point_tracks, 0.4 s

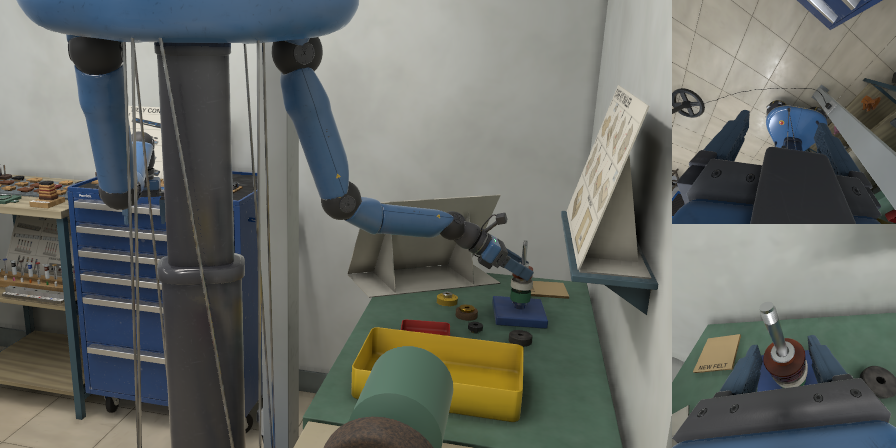R 492 118 1837, 86 51 6, -9 28 -96, 65. L -563 -14 2076, -2 96 28, 99 -2 13, 94. Base. Camera 1568, 2 -96 -28
0: (484.6, 244.9, 1.830)
1: (520.8, 262.8, 1.878)
2: (526.1, 273.8, 1.797)
10: (141.7, 178.5, 2.042)
11: (163.9, 217.9, 2.083)
12: (124.3, 218.7, 2.068)
base: (0.000, 0.000, 0.000)

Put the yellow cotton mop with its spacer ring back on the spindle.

0: (478.9, 243.9, 1.830)
1: (515.2, 262.0, 1.878)
2: (520.2, 273.0, 1.797)
10: (141.7, 178.5, 2.042)
11: (164.0, 217.9, 2.083)
12: (124.3, 218.7, 2.068)
